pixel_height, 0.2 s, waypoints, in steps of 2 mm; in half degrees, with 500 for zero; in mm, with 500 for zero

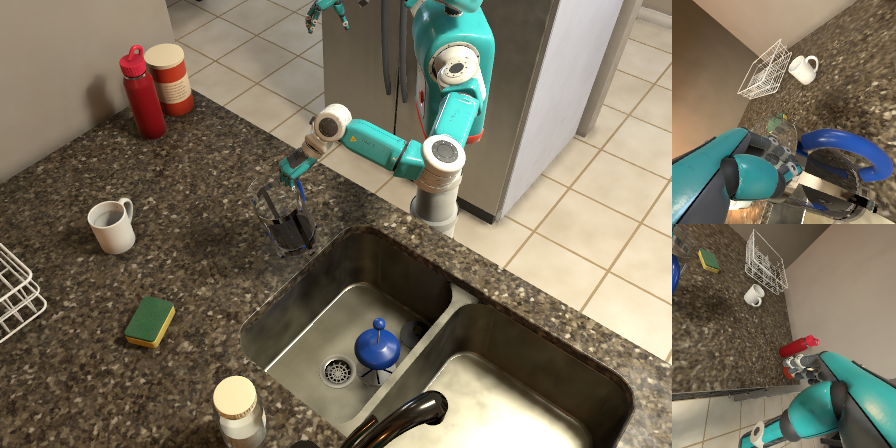R -26 718 1169, 0 100 0, -100 0 -9, 63, tips 10 -8 81, 14 69 82, 3 70 83, -8 70 80, -19 69 68. L -96 868 859, -2 100 3, 94 1 34, 0, tips 12 -29 81, 13 -37 82, 3 -33 81, -9 -31 79, -18 -34 72. Camera 1993, -1 76 65, 100 1 0

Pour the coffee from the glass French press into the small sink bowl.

R328027638500500500500 L289187564504473491501t500468473i499522486m500508495r502506497l501502500
